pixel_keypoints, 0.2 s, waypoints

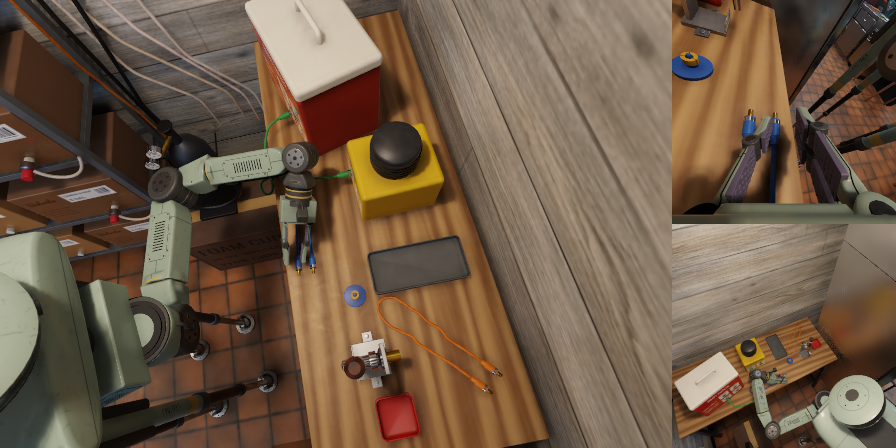R -104 78 876, -9 95 30, -97 -2 -25, 30. Base. Camera 1767, -9 -33 -94

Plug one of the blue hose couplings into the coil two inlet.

R462478509469546509449546509 B500500500
